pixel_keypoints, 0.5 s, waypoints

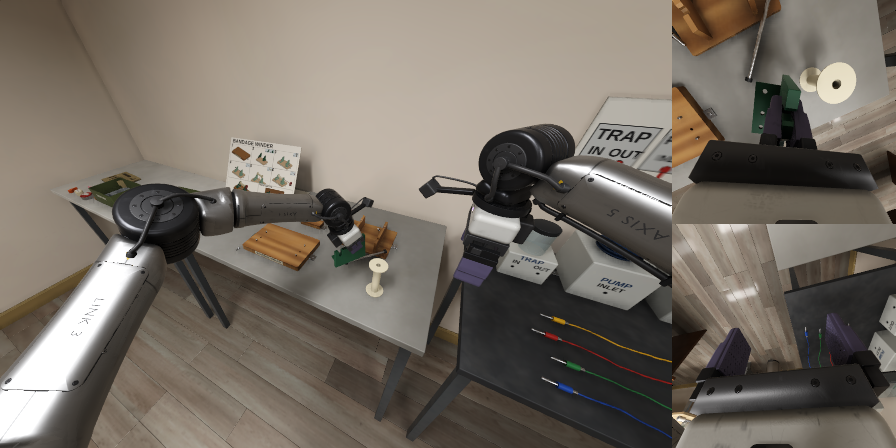R 235 53 387, 0 79 61, 50 -53 69, 94. L 53 64 665, 37 60 71, 48 53 -70, 10. Base. Head 29 37. Camera 609, 0 -80 -60

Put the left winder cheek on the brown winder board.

R666454500 L503494499519533505515527495 B530501539
